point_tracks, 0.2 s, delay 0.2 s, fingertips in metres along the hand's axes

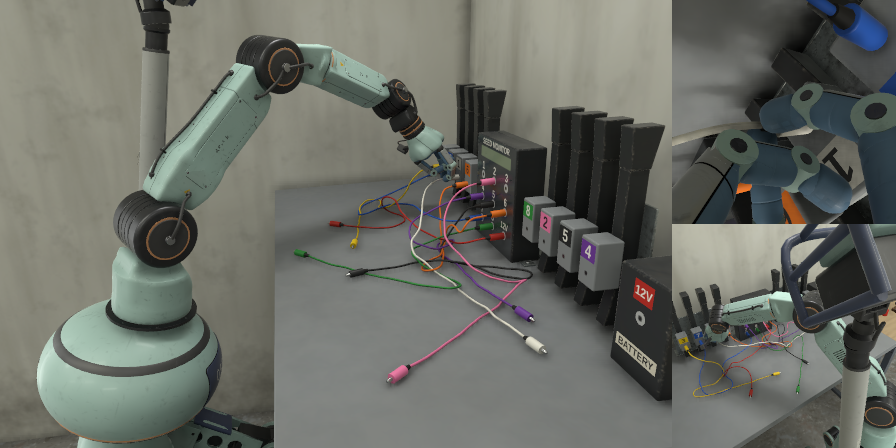R 287 -115 1325, 63 71 31, 77 -63 -13, 20, tips 0 28 102, 8 -10 131, -9 -10 130. Base. Camera 447, -6 -94 -33
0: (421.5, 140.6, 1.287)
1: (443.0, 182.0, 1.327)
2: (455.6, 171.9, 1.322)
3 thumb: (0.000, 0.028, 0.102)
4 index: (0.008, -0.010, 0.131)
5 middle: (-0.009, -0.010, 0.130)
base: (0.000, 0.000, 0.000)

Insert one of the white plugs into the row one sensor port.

0: (416.4, 141.1, 1.286)
1: (438.9, 181.9, 1.326)
2: (450.1, 172.9, 1.321)
4 index: (-0.009, -0.003, 0.123)
5 middle: (0.009, -0.003, 0.123)
